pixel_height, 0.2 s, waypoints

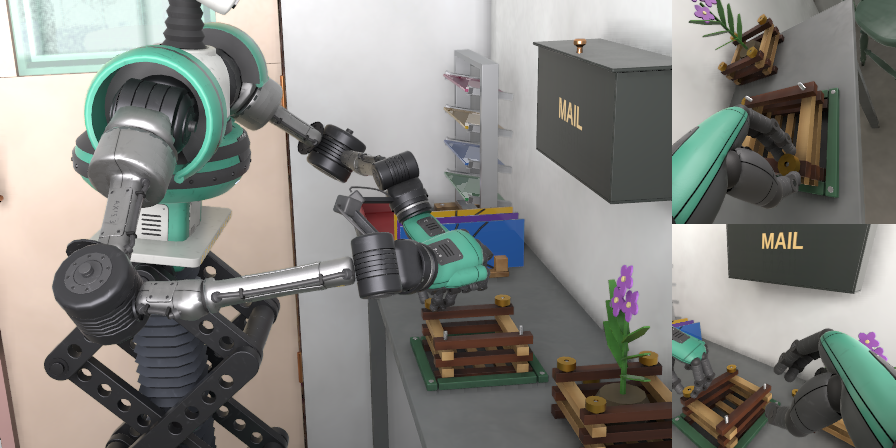R 137 429 1128, 12 71 70, 86 -43 28, 32, tips 15 23 125, 24 71 126, 6 70 125, -10 40 66, -22 39 59. L 132 553 1360, 0 100 2, -59 -2 81, 18, tips 16 -31 124, 24 -63 125, 6 -65 125, -10 -40 60, -21 -39 54. Base. Camera 641, -1 29 96, 100 4 0

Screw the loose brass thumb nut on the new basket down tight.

R451277212500500500501t500500500i500500500m500500500r500500499l500500500 L431298088499554501485t500492498i499505499m500504498r500499498l500499498 B500500500
